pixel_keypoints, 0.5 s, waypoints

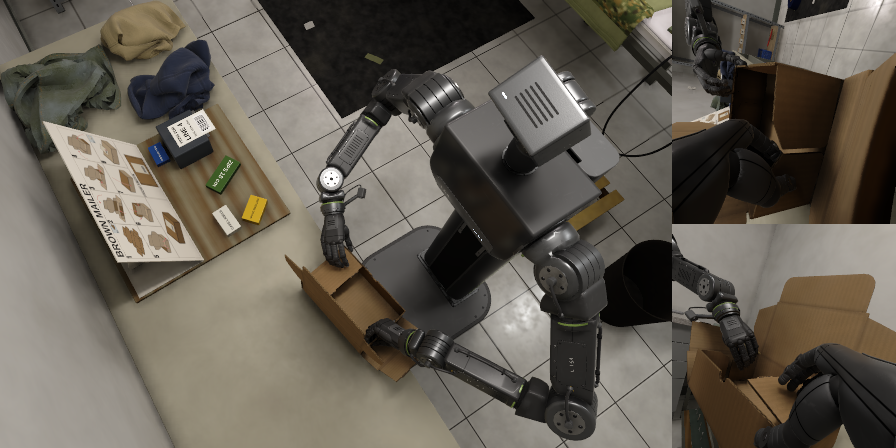R 30 84 1342, 33 81 49, -24 57 -78, 49, tips 13 8 105, 17 69 105, 4 70 105, -10 68 102, -23 70 92. L 100 300 1308, -50 56 66, 47 82 -34, 0, tips 11 -37 103, 17 -47 106, 4 -45 104, -10 -43 102, -23 -42 91. Base. Camera 2189, 3 -35 -94

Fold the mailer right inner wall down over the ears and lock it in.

R515510480514537501510565513t500506499i500498500m500499500r499497501l500497500 L565644506541681506536667508t507468478i499522489m501509495r500503498l500500500 B500500500
